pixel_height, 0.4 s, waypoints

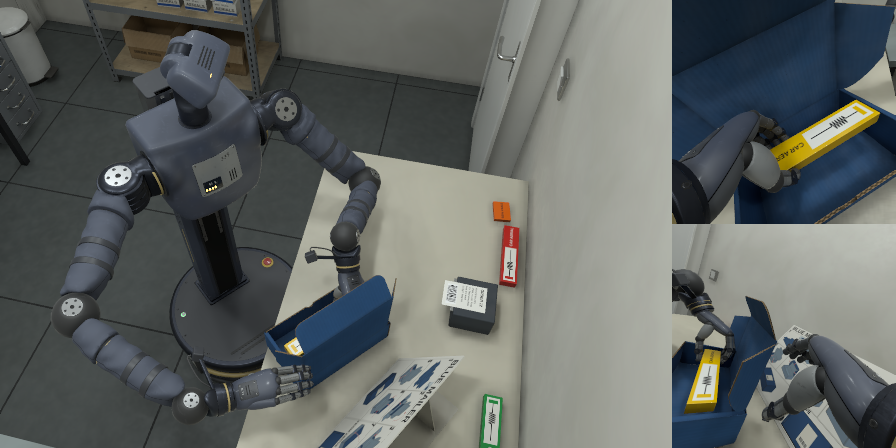R -95 1239 475, 55 75 36, 79 -61 5, 90, tips 15 -5 125, 21 99 126, 4 100 126, -12 100 121, -28 100 105. L 27 1346 672, -22 95 -23, -48 10 87, 40, tips 16 -15 124, 21 -71 125, 4 -69 125, -13 -66 121, -28 -66 109. Base. Camera 1437, 1 81 59, 100 -1 0

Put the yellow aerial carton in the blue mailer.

R287377199500500500501t500500500i501500500m500500500r500499500l500500500 L342331024500500500485t499490499i499505499m500503499r500502499l500500500 B500500500
